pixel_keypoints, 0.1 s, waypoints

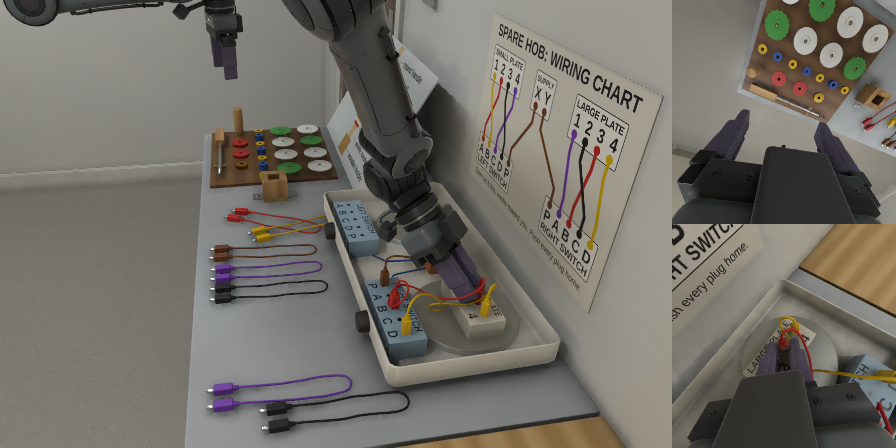R 200 96 813, 56 82 7, -55 44 -71, 19. L -257 -362 1258, -1 84 54, 40 50 -77, 94. Base. Camera 589, 1 -84 -54

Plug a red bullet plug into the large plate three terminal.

R588496499636585498628604502 L384184500 B500500500
